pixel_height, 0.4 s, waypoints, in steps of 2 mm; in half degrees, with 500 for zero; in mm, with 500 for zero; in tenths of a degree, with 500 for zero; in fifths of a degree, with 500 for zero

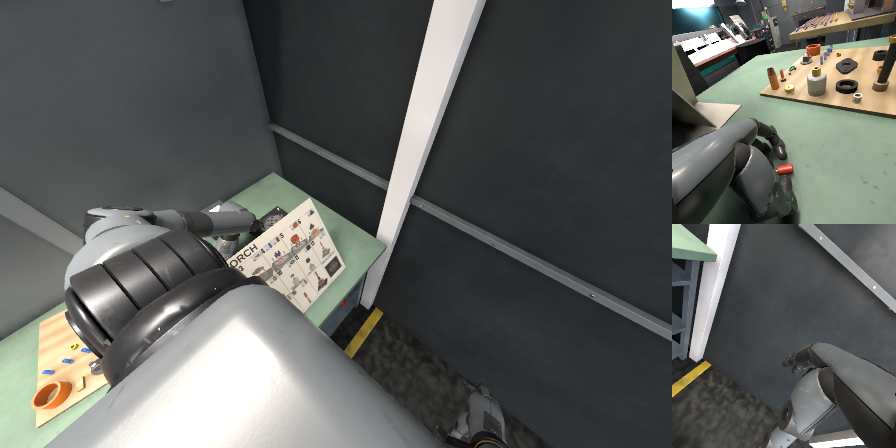R 308 713 -16, 0 100 1, 64 -1 77, 96, tips 17 -13 122, 29 106 123, 6 107 125, -18 107 121. L -430 747 406, -36 93 11, 3 -11 99, 11, tips 17 -27 108, 26 -65 109, 6 -44 75, -13 -40 67. Base. Head 40 52. Camera 1547, 0 78 62, 100 0 0

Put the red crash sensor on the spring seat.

R460409417499500500500t500500500i500500500m500500500r500500500 L221262399497500501501t500500500i499500500m500500500r500499500
